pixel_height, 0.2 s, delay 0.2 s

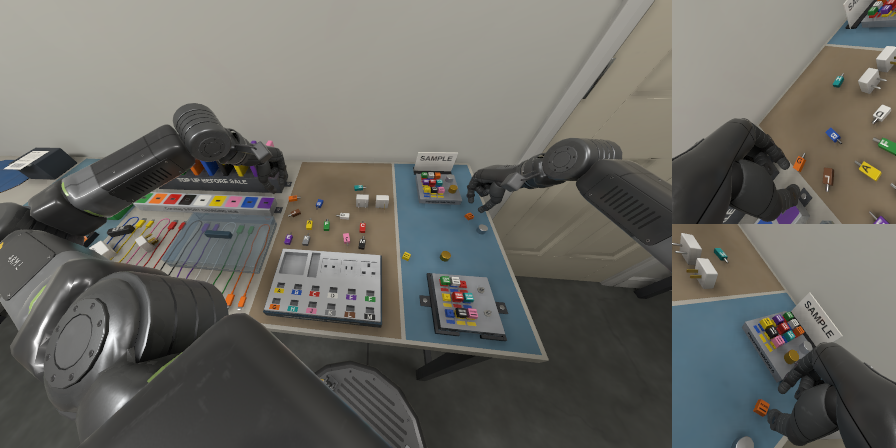R 339 445 410, 0 100 0, -35 0 94, 10, tips 15 29 124, 15 64 125, 6 43 75, -10 40 66, -21 39 60. L -179 378 446, 0 100 0, -43 0 -90, 10, tips 15 -29 124, 15 -65 125, 7 -43 74, -10 -40 66, -21 -39 60. Base. Head 37 46. Camera 500, -5 78 63, 100 7 0

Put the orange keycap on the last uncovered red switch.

R473207037500500500501t500500500i500500500m500499499r500500500l500500500 L276184123t500500500i500500500m500500500r500500499l500500500 B500500500
